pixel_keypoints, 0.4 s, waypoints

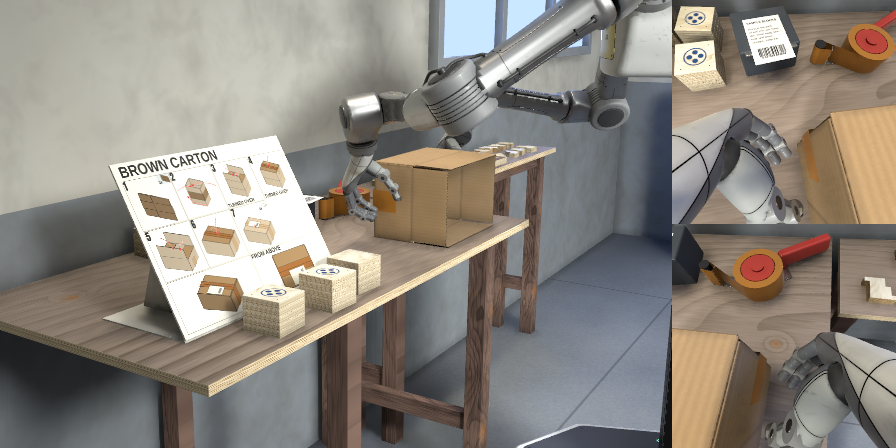R 288 -110 2118, 7 87 -49, -58 44 69, 51, tips 13 17 134, 25 85 135, 7 85 136, -12 85 131. L 105 -47 1855, 66 66 36, 74 -48 -47, 52, tips 13 -17 134, 25 -84 136, 6 -84 135, -11 -85 131. Base. Camera 485, 0 -97 -24

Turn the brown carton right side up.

R616370491623430500603437498t500500500i501500500 L523405490562462500533473500t500500500i501501499m500501500r500501500 B500500500
